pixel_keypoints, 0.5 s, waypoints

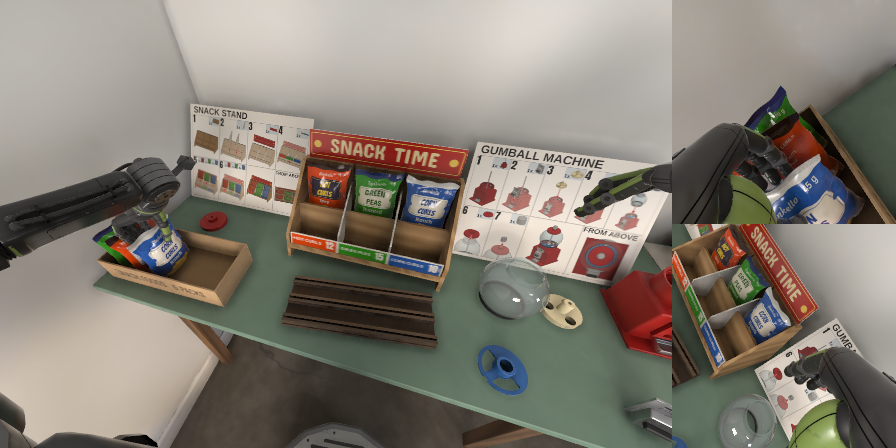R 374 18 329, -1 71 71, -31 -68 67, 96, tips 15 -12 123, 21 106 124, 4 106 125, -13 107 122, -28 104 102. L -434 26 630, -5 70 71, 96 22 -15, 37, tips 15 -21 125, 21 -73 125, 4 -73 126, -12 -73 122, -27 -75 109. Base. Head 9 45. Camera 583, 0 -70 -71

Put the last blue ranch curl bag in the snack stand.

R880394500847576500749476500 L298458502330518504315512501t502483500i501507501m500508501r499508501l500512500 B500500501 E498499
